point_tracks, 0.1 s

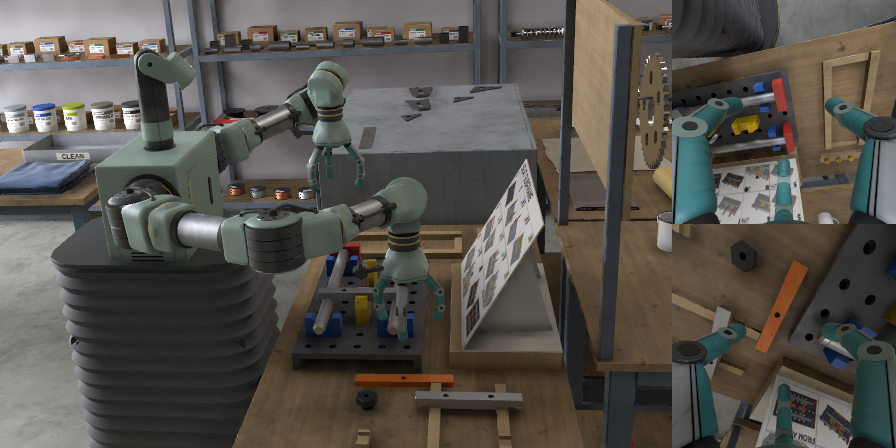R 134 184 1586, 5 95 31, 20 -32 93, 101, tips 0 -56 147, 48 28 147, -55 32 147. L -3 -106 1993, 6 93 35, -20 -33 92, 103, tips 0 60 147, 52 -30 146, -51 -30 147. Base. Camera 867, -7 -93 -35
0: (403.6, 260.4, 1.549)
1: (401.4, 332.9, 1.530)
2: (409.0, 306.2, 1.642)
3: (0.000, -0.056, 0.147)
4: (0.048, 0.028, 0.147)
5: (-0.055, 0.032, 0.147)
10: (330.4, 130.2, 1.951)
11: (328.7, 171.8, 2.050)
12: (338.8, 186.3, 1.937)
13: (0.000, 0.060, 0.147)
14: (0.052, -0.030, 0.146)
15: (-0.051, -0.030, 0.147)
base: (0.000, 0.000, 0.000)

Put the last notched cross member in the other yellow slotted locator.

0: (424.5, 282.5, 1.500)
1: (422.9, 357.1, 1.483)
2: (429.1, 329.1, 1.591)
5: (-0.049, 0.029, 0.147)
10: (330.5, 130.2, 1.951)
11: (328.8, 171.7, 2.050)
12: (338.8, 186.4, 1.936)
13: (0.000, 0.059, 0.147)
14: (0.051, -0.030, 0.146)
15: (-0.051, -0.031, 0.147)
